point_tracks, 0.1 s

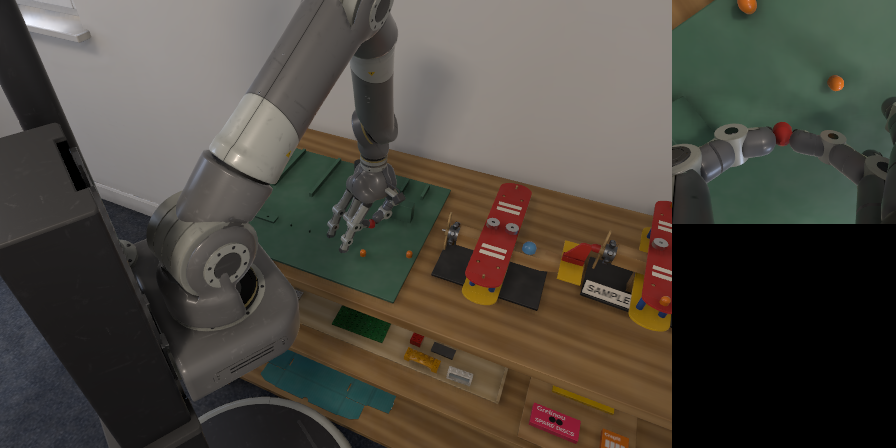R 85 -2 1225, 1 74 67, -84 37 -40, 11, tips 0 -20 158, 30 99 175, 0 15 160, -30 95 176. Base. Camera 1636, -2 -74 -67
0: (371.5, 183.6, 1.144)
1: (374.9, 220.0, 1.231)
2: (364.5, 224.7, 1.219)
3: (0.000, -0.020, 0.158)
4: (0.030, 0.099, 0.175)
5: (0.000, 0.015, 0.160)
6: (-0.030, 0.095, 0.176)
base: (0.000, 0.000, 0.000)

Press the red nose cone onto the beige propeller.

0: (371.8, 182.7, 1.145)
1: (373.6, 220.6, 1.228)
2: (367.0, 223.6, 1.220)
3: (0.000, -0.017, 0.156)
4: (0.030, 0.097, 0.176)
5: (0.000, 0.009, 0.157)
